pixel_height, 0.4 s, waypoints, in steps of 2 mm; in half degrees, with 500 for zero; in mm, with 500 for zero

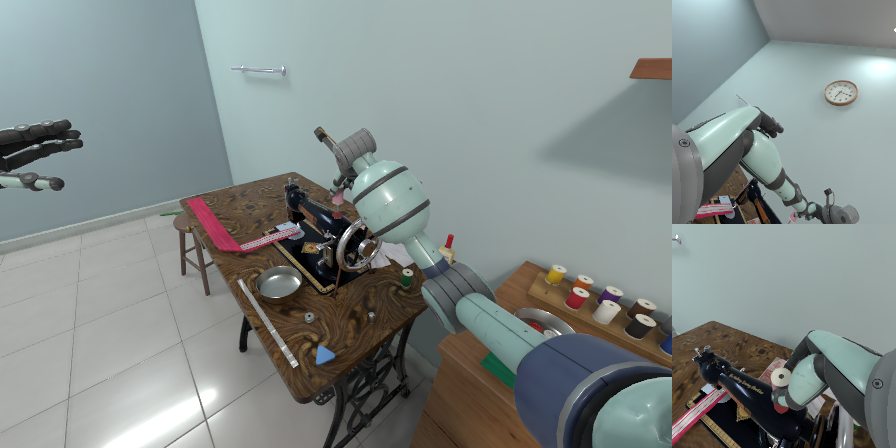R 9 292 650, -42 84 35, 63 -1 78, 13, tips 15 27 124, 15 66 125, 7 44 65, -10 42 57. L -375 107 352, 90 -2 43, 40 39 -83, 96, tips 15 12 123, 21 -106 124, 4 -106 125, -13 -107 122. Camera 1450, 0 52 85, 100 -1 0

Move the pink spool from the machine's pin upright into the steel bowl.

R338183587500500500487t501509498i501493499m500501497r500501499 L057153671500500500500
